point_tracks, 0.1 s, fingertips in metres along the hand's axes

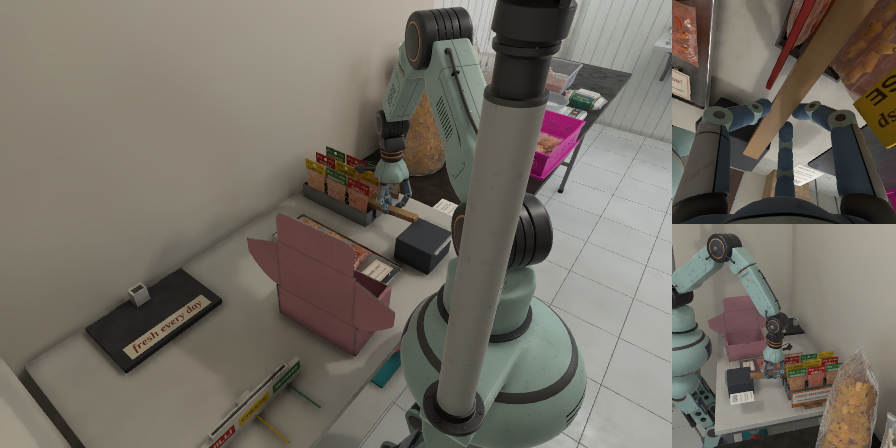R 160 -53 1278, 6 84 53, 66 -43 61, 23, tips 0 -25 146, 14 11 144, -13 10 145. Base. Camera 837, 1 -78 -62
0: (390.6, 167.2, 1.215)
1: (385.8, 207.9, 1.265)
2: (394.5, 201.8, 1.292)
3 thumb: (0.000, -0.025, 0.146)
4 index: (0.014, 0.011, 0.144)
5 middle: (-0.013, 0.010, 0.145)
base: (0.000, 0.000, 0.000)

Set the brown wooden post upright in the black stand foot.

0: (391.0, 162.6, 1.206)
1: (387.9, 202.7, 1.261)
2: (393.3, 199.0, 1.278)
3 thumb: (0.000, -0.012, 0.142)
4 index: (0.008, 0.004, 0.141)
5 middle: (-0.005, 0.002, 0.140)
